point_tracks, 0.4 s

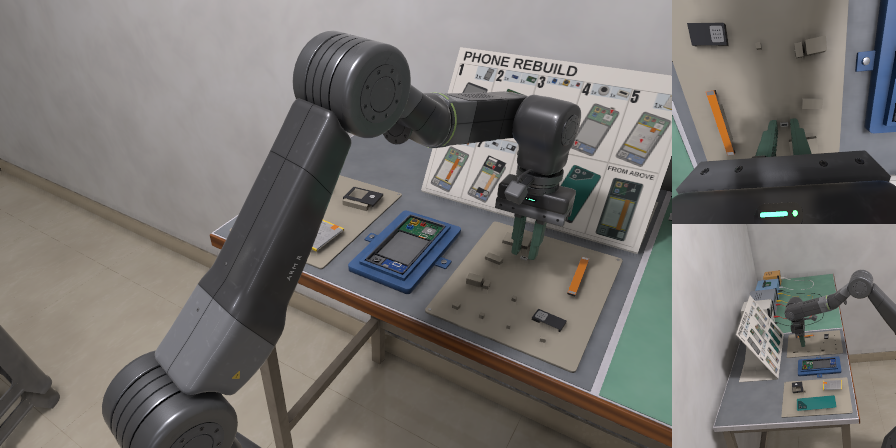R 325 43 926, 2 86 51, -81 -28 51, 18. Base. Camera 602, -6 -82 -57
0: (536.1, 185.1, 0.865)
1: (535.4, 251.2, 0.916)
2: (513.4, 244.5, 0.935)
base: (0.000, 0.000, 0.000)

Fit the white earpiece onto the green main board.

0: (536.2, 190.1, 0.871)
1: (534.5, 255.9, 0.922)
2: (512.6, 248.9, 0.941)
